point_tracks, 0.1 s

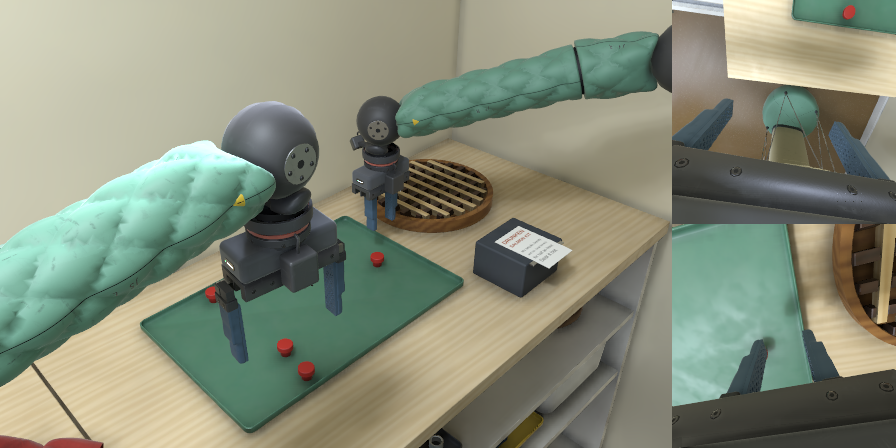R 89 -11 1293, 4 84 54, 73 -40 56, 42. L -51 109 708, 4 84 54, 81 -34 48, 110. Camera 769, -4 -84 -54
0: (380.1, 163.3, 1.228)
1: (369.1, 223.6, 1.276)
2: (390.8, 211.3, 1.311)
10: (277.7, 230.7, 0.643)
11: (335.9, 299.6, 0.739)
12: (234.1, 350.1, 0.677)

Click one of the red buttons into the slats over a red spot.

0: (376.7, 176.0, 1.192)
1: (365.6, 237.7, 1.240)
2: (388.0, 224.8, 1.274)
10: (277.8, 230.9, 0.643)
11: (335.9, 299.7, 0.739)
12: (234.1, 350.2, 0.677)
